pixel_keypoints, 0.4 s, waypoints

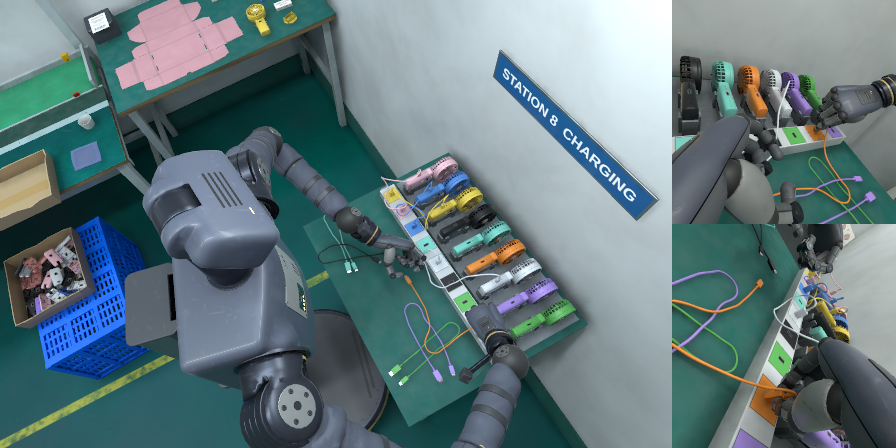R 380 258 1132, 36 21 91, -47 -80 37, 0, tips 14 41 124, 16 56 125, 7 45 63, -10 43 56, -22 42 51. L 198 141 1158, 32 95 7, -95 32 -4, 15, tips 17 -26 107, 17 -68 108, 7 -43 74, -10 -40 66, -22 -39 60. Base. Camera 1224, -14 -45 -88

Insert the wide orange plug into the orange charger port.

R639647502645653501640643502t501508497i501491497m500500499r500499500l500500500 L559515499567579506577573506t500498499i500503499m500500500l500500500 B500500500
